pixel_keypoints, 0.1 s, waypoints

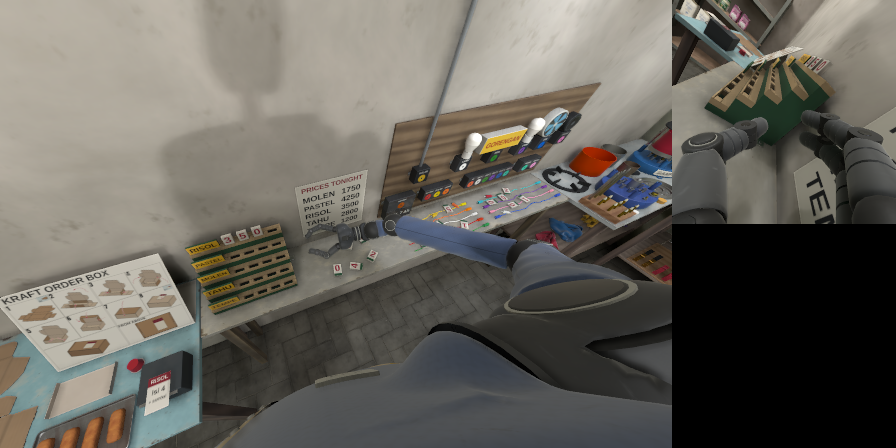R -102 80 940, -98 21 -1, -21 -98 0, 42, tips 0 -33 176, 15 32 178, -15 32 178. Base. Head -21 49. Camera 885, 0 -66 -75

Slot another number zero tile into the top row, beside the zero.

R505512506479534512475517510t500500500i500499500m500499500 B500500500 E501500
